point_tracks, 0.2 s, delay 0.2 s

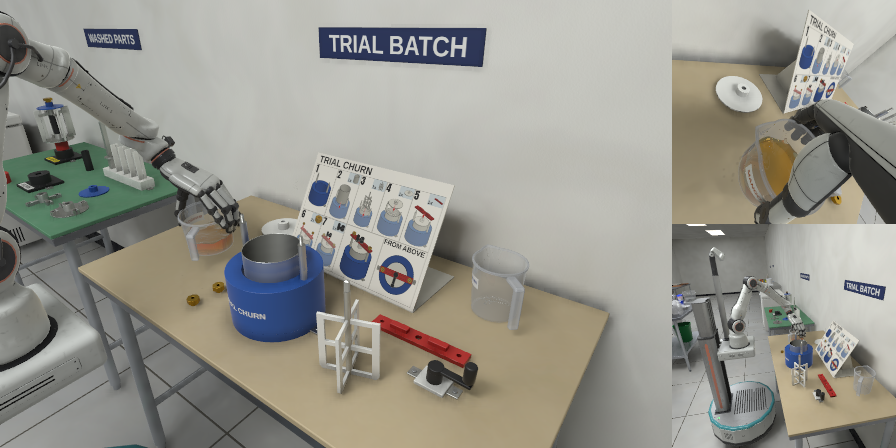R -356 -7 1261, 4 90 44, 99 3 -14, 135, tips 22 -11 174, 31 150 175, 6 141 179, -18 142 173, -39 140 150. Base. Camera 641, -3 -90 -44
0: (200.1, 180.2, 1.209)
1: (181.2, 219.8, 1.273)
2: (233.8, 221.4, 1.250)
3: (0.022, -0.011, 0.174)
4: (0.031, 0.150, 0.175)
5: (0.006, 0.141, 0.179)
6: (-0.018, 0.142, 0.173)
7: (-0.039, 0.140, 0.150)
base: (0.000, 0.000, 0.000)

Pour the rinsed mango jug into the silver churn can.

0: (196.8, 162.0, 1.187)
1: (180.3, 203.4, 1.249)
2: (228.7, 204.6, 1.229)
3: (0.019, 0.004, 0.176)
4: (0.029, 0.129, 0.180)
5: (0.006, 0.123, 0.179)
7: (-0.039, 0.142, 0.149)
